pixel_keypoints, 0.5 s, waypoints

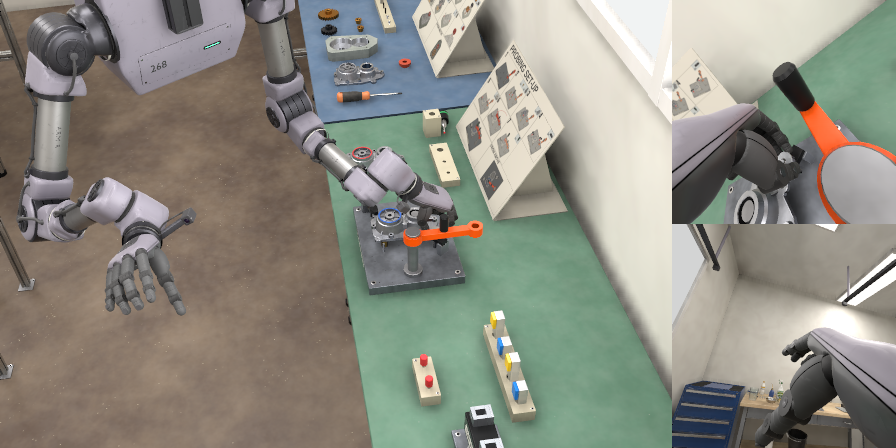R -265 122 1203, 44 84 -33, -27 -22 -94, 96, tips 15 -12 123, 26 105 124, 5 106 125, -16 106 122, -40 102 103. L 235 17 1849, 7 75 66, -98 17 -9, 16, tips 21 -32 123, 22 -61 125, 5 -65 125, -12 -41 57, -27 -39 53. Base. Camera 1333, -7 -75 -66

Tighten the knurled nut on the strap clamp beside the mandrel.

R299518501344624501308609501t500500500 L599450501594509501602507501t494475489i500511496m500516493r500499498l500499498 B500500500
